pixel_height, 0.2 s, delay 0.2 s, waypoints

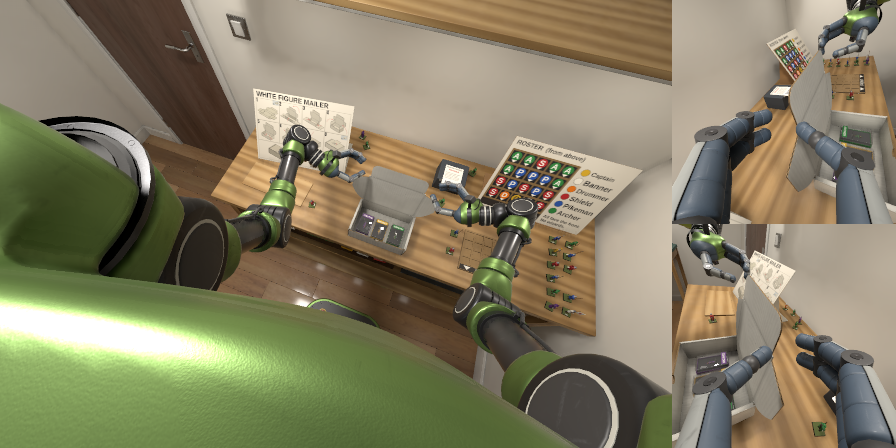R 344 741 427, -58 30 76, 69 -31 65, 26, tips 0 -22 145, 12 21 146, -12 21 147. L 86 742 533, 94 30 13, 4 30 -95, 26, tips 0 22 145, 12 -21 147, -12 -21 147. Base. Head 22 67. Camera 999, 0 92 39, 100 0 0

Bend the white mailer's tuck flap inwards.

R436190256500500499501t500500500i500500500m500500500 L363166256501501499499t500500500i500501499m500500500 B500501500 E498499
